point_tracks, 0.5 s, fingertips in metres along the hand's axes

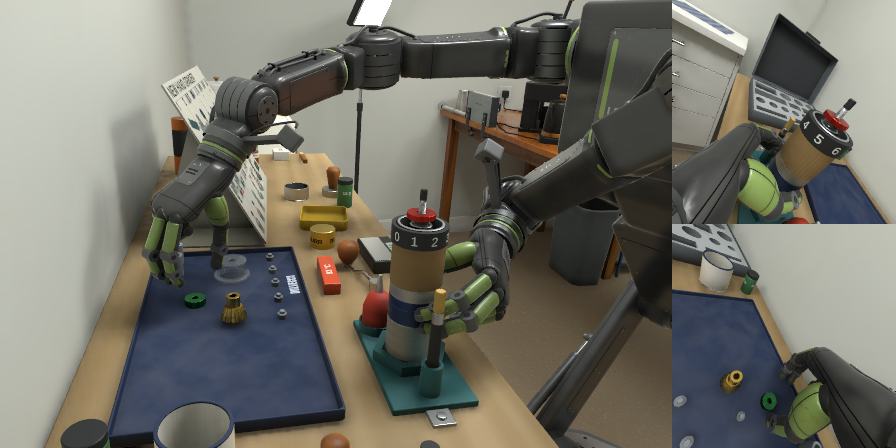R -180 56 669, -3 94 35, -65 24 -72, 49, tips 15 15 125, 24 78 125, 6 80 125, -10 42 58, -22 41 52. L 87 87 567, -90 43 -13, -29 -34 89, 47, tips 15 -16 124, 23 -78 125, 6 -78 125, -10 -42 56, -22 -42 51. Base. Camera 350, 3 -94 -35
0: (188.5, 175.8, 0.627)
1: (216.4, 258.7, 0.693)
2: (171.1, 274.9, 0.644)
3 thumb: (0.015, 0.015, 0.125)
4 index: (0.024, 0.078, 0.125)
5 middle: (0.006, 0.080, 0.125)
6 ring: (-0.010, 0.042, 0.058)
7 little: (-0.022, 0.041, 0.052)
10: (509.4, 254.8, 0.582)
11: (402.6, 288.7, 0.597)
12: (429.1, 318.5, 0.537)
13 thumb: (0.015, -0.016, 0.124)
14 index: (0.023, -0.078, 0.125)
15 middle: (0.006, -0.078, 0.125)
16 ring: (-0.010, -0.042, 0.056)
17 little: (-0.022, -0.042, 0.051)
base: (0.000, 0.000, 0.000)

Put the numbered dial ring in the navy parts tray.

0: (240.1, 108.1, 0.572)
1: (265.9, 201.9, 0.650)
2: (217.8, 222.0, 0.578)
3 thumb: (0.015, 0.005, 0.124)
4 index: (0.024, 0.087, 0.125)
5 middle: (0.006, 0.088, 0.125)
6 ring: (-0.010, 0.039, 0.064)
7 little: (-0.022, 0.040, 0.058)
10: (509.0, 256.0, 0.582)
11: (405.1, 293.0, 0.591)
12: (425.6, 316.2, 0.544)
13 thumb: (0.015, -0.047, 0.116)
14 index: (0.022, -0.061, 0.122)
15 middle: (0.006, -0.061, 0.121)
17 little: (-0.021, -0.041, 0.052)
